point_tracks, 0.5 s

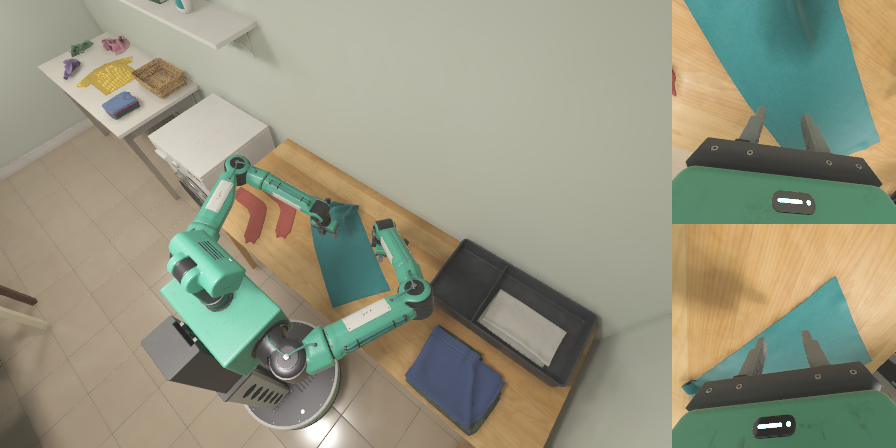R 201 134 1429, 5 56 83, -17 82 -55, 52. L -33 45 1481, 16 47 87, 90 29 -32, 52. Base. Camera 1415, -8 -53 -84
0: (381.8, 238.9, 1.330)
1: (380.7, 245.9, 1.449)
2: (379.1, 259.9, 1.410)
10: (322.9, 220.3, 1.377)
11: (335.0, 234.9, 1.470)
12: (321.1, 230.3, 1.493)
base: (0.000, 0.000, 0.000)

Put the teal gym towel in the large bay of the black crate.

0: (376.6, 237.7, 1.355)
1: (375.0, 243.8, 1.475)
2: (376.8, 257.9, 1.436)
10: (319.9, 232.4, 1.368)
11: (330.1, 249.1, 1.455)
12: (318.9, 240.2, 1.486)
